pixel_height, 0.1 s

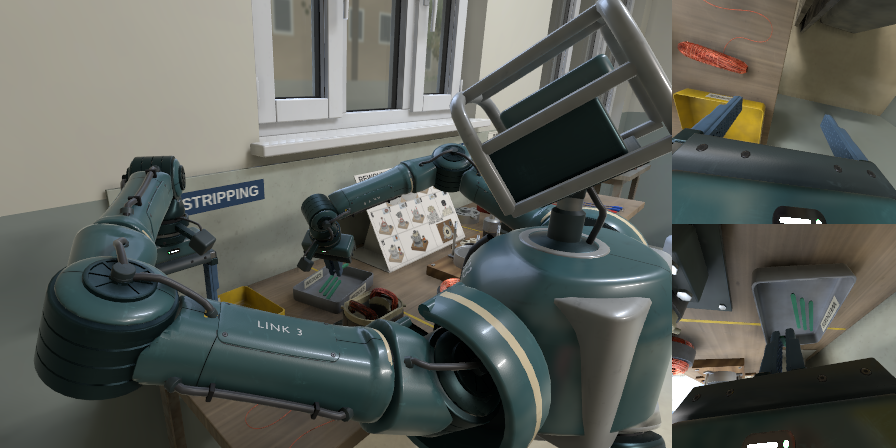R 0 427 900, 16 86 49, -94 -1 34, 7. L -248 332 555, 0 100 0, -73 0 -69, 110. Base. Camera 521, 0 32 95, 100 0 0

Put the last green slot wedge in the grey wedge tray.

R332283051509497495493 L175310189
